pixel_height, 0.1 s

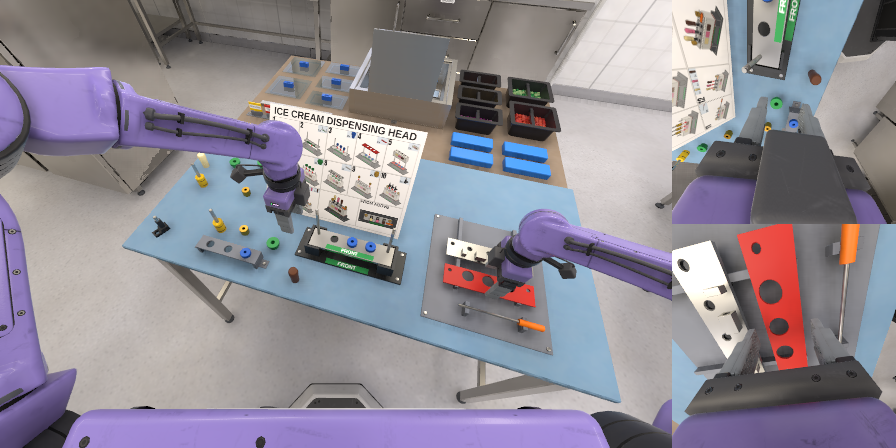R 387 646 288, 0 100 0, -30 0 -95, 72. L -101 520 381, 0 100 0, -30 0 -96, 46. Base. Head 0 55. Camera 693, 0 82 58, 100 0 0

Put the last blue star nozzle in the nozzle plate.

R492278048500500500500 L260223161499500500500 B500500500 E500499
